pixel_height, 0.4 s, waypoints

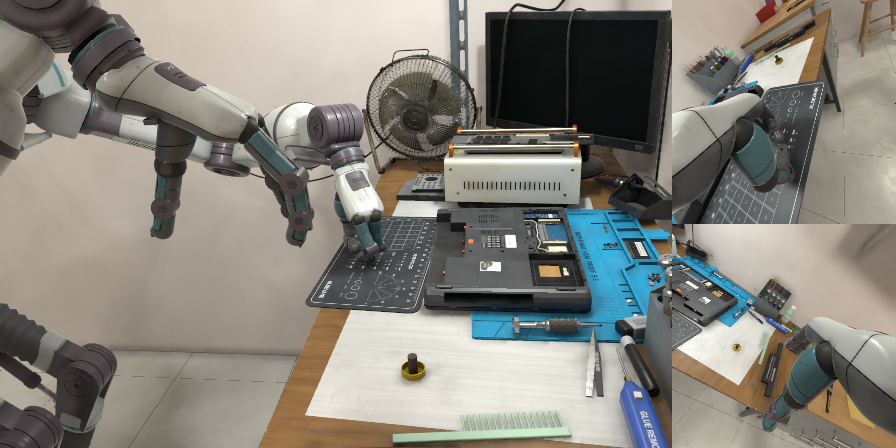R -129 221 546, 0 100 0, 98 0 -19, 119, tips 21 -14 152, 30 130 154, 6 130 155. L -4 497 989, 0 100 0, -40 0 92, 6, tips 24 -38 133, 27 -74 135, 8 -54 89. Camera 499, -4 39 92, 99 10 0

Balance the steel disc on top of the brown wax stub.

R228221278 L361256004500500500494t501494498i501506498m501500495
